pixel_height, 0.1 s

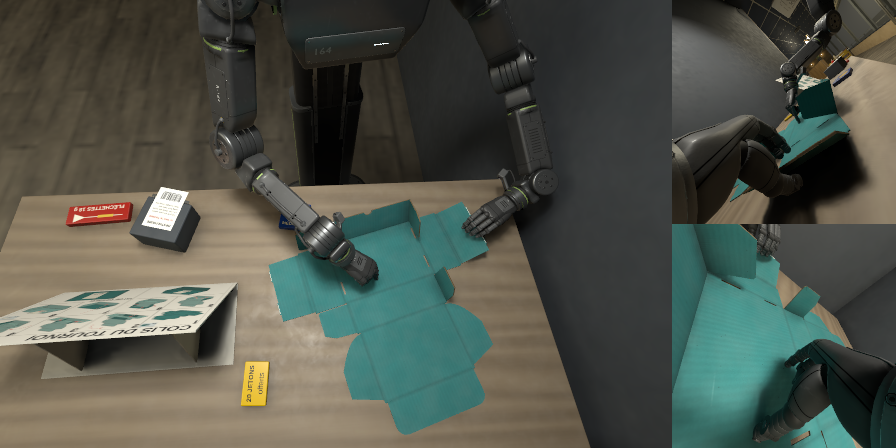R 97 816 248, 1 100 -1, 94 -2 -35, 55, tips 13 -8 103, 13 82 106, 5 36 62, -9 34 55, -18 33 50. L 396 788 373, -47 83 -29, 71 56 44, 30, tips 13 -18 105, 17 -60 105, 3 -60 105, -10 -60 102, -23 -61 92. Base. Camera 829, 4 90 43, 100 -4 0

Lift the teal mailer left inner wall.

R359272000501500501486t502506501i502489502m500500499r500500500l500500500 L467226038500500500490t501494499i500502499m500500500r500500500l500500500 B500500500
